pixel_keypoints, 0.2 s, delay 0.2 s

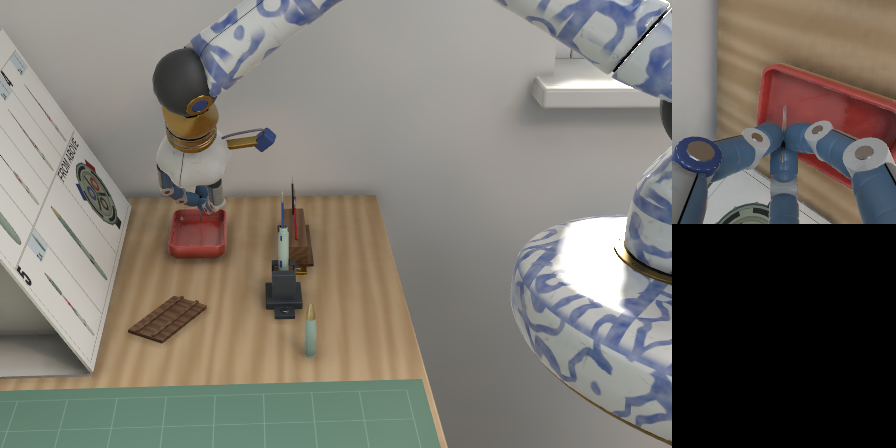R -183 -36 1340, -6 48 87, -31 82 -48, 1, tips 0 -10 147, 8 4 147, -6 3 146. Camera 616, 2 -90 -43

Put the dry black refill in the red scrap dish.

R357385500368443502358474498t500493500i506503500m493504501
